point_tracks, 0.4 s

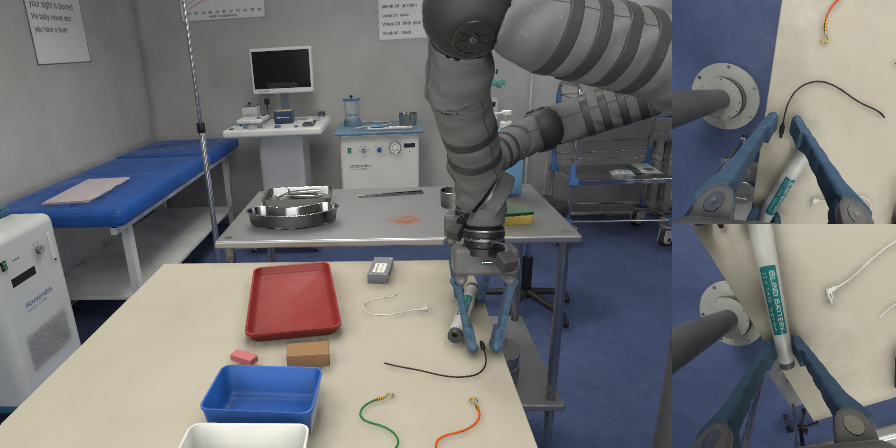R 266 134 1040, 5 95 32, -92 -7 38, 24. L 243 195 865, 4 99 15, -100 2 10, 20. Camera 492, -5 -95 -32
0: (470.8, 233.7, 1.002)
1: (480.4, 292.0, 1.032)
2: (458.0, 289.4, 1.049)
10: (483.0, 270.0, 0.847)
11: (470.2, 341.0, 0.867)
12: (495.0, 341.0, 0.863)

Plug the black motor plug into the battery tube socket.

0: (470.8, 233.6, 1.002)
1: (474.3, 291.2, 1.036)
2: (464.0, 290.0, 1.044)
10: (482.9, 273.5, 0.849)
11: (470.1, 344.2, 0.869)
12: (494.8, 344.2, 0.865)
